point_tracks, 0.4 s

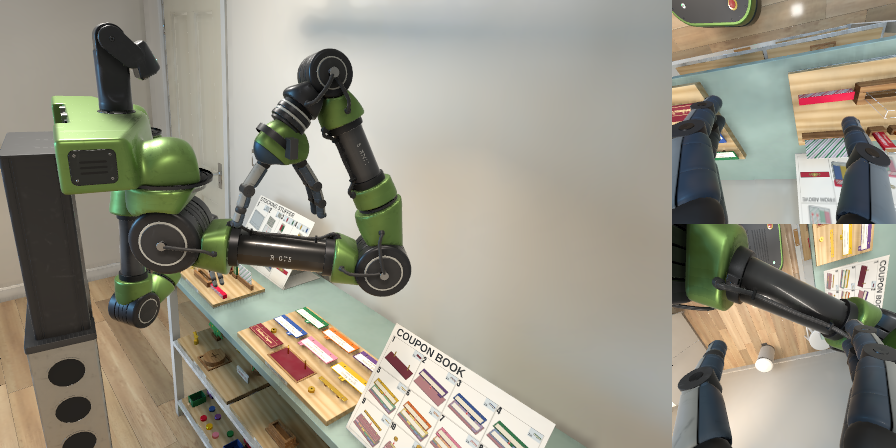R -94 -19 759, -7 93 35, 86 -13 50, 126, tips 0 -75 146, 12 74 147, -12 74 147. L -434 176 1606, 11 92 38, -41 -31 86, 126, tips 0 75 145, 12 -74 147, -12 -74 147. Base. Camera 1707, 6 -93 -35
0: (280.9, 140.8, 0.717)
1: (237.2, 217.0, 0.723)
2: (317.2, 207.2, 0.795)
3: (0.000, -0.075, 0.146)
4: (0.012, 0.074, 0.147)
5: (-0.012, 0.074, 0.147)
10: (205.9, 242.0, 1.560)
11: (209.7, 264.5, 1.669)
12: (217.1, 280.9, 1.543)
13: (0.000, 0.075, 0.145)
14: (0.012, -0.074, 0.147)
15: (-0.012, -0.074, 0.147)
base: (0.000, 0.000, 0.000)

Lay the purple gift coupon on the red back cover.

0: (280.9, 140.8, 0.717)
1: (237.2, 217.1, 0.722)
2: (317.2, 207.3, 0.795)
10: (241.1, 249.6, 1.530)
11: (250.4, 272.6, 1.637)
12: (239.4, 291.4, 1.500)
